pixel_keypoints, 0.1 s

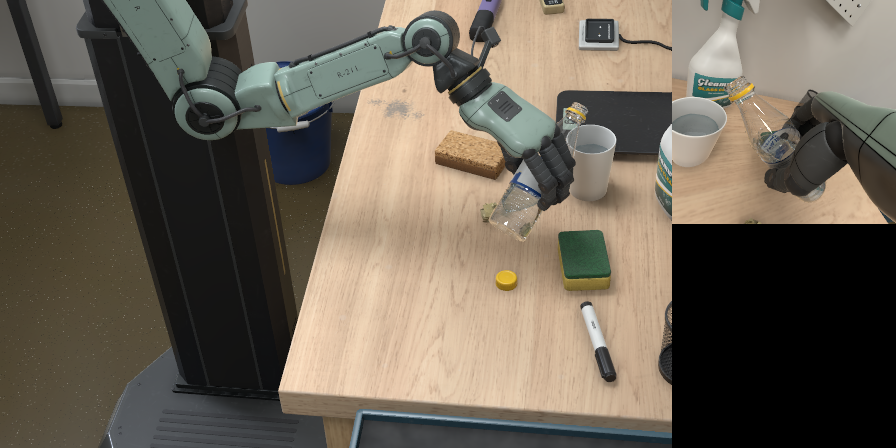R 295 -63 1623, 30 74 60, 65 31 -70, 50, tips 21 22 149, 27 89 150, 5 93 150, -16 92 145. Camera 1153, -10 -75 -66

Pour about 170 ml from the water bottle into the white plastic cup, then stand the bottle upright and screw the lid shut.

R674338486686412489715429495t501534492i500481496m500490498r500496499
